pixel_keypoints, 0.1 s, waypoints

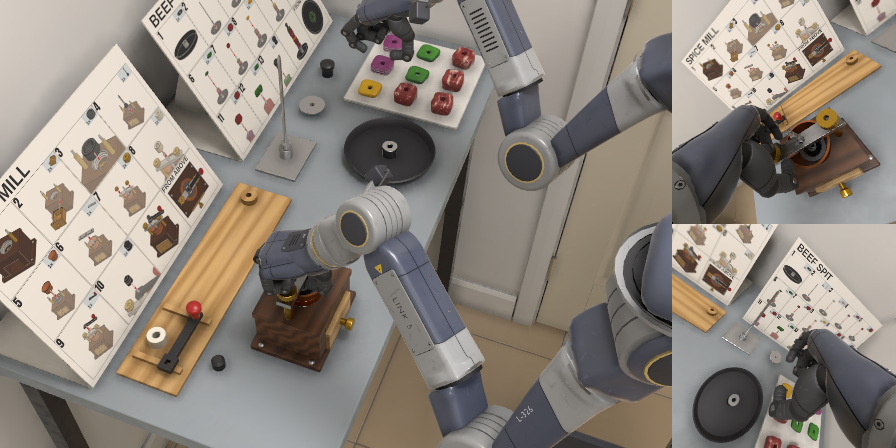R 68 -266 1405, 1 64 77, -93 -29 25, 22, tips 16 21 106, 17 73 108, 6 44 74, -10 40 66, -21 39 59. L -56 84 1218, 0 64 77, 93 28 -24, 18, tips 17 -24 106, 17 -71 108, 6 -43 74, -10 -40 66, -21 -39 59. Base. Camera 1127, -1 -64 -77

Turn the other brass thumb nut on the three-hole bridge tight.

R546154502556254501529243502t501499500i501500500m500500499r500500499l500500499 L436519493455607493427593494t500500500i501501499m500500499r500500500l501500500 B500500500
